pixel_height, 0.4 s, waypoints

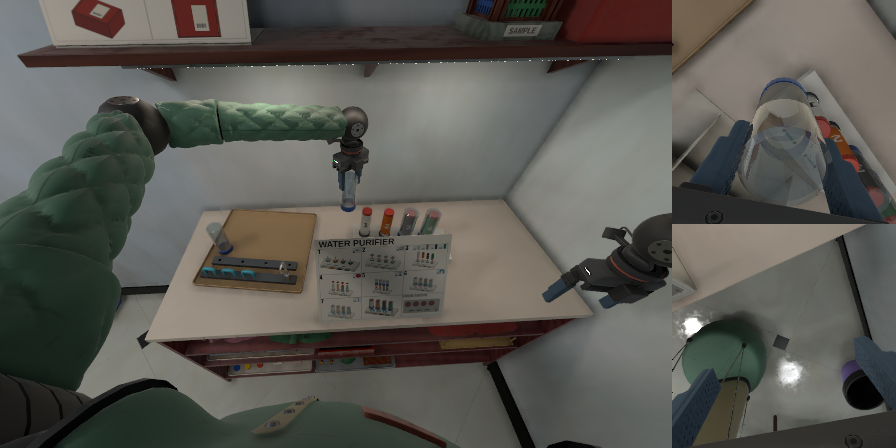R 537 505 234, 0 100 0, 99 0 -12, 110. L 45 510 659, 0 100 0, 82 0 57, 56. Base. Head 7 47. Camera 820, 0 74 68, 100 0 0

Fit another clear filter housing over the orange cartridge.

R577298316500500500500 L388179325500450500486 B500500500
